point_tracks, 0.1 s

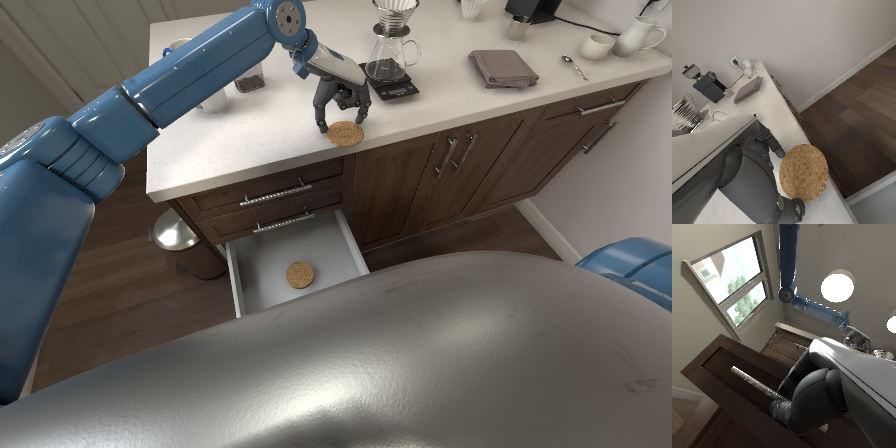R -47 302 852, -69 -26 67, -33 -72 -61, 0, tips 23 49 176, 25 68 177, 9 64 89, -14 61 80, -31 59 72. L 16 -270 724, 0 54 84, -93 30 -19, 51, tips 21 -16 177, 21 -116 178, 9 -62 105, -14 -57 94, -30 -55 85. Camera 922, 0 -54 -84
0: (347.8, 341.1, 0.771)
1: (321.1, 321.5, 0.858)
2: (318.8, 318.3, 0.846)
3: (0.023, 0.049, 0.176)
4: (0.025, 0.068, 0.177)
5: (0.009, 0.064, 0.089)
6: (-0.014, 0.061, 0.080)
7: (-0.031, 0.059, 0.072)
10: (342.2, 75.9, 0.623)
11: (328.4, 123.9, 0.717)
12: (353.4, 117.8, 0.731)
13: (0.021, -0.016, 0.177)
14: (0.021, -0.116, 0.178)
15: (0.009, -0.062, 0.105)
16: (-0.014, -0.057, 0.094)
17: (-0.030, -0.055, 0.085)

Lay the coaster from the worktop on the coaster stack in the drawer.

0: (348.2, 340.8, 0.769)
1: (321.4, 321.2, 0.856)
2: (319.0, 318.0, 0.844)
3: (0.019, 0.083, 0.162)
4: (0.029, 0.040, 0.163)
6: (-0.015, 0.061, 0.079)
7: (-0.030, 0.059, 0.072)
10: (342.6, 77.2, 0.624)
11: (328.8, 125.0, 0.718)
12: (353.4, 119.1, 0.732)
13: (0.021, -0.017, 0.177)
14: (0.022, -0.115, 0.178)
15: (0.009, -0.062, 0.106)
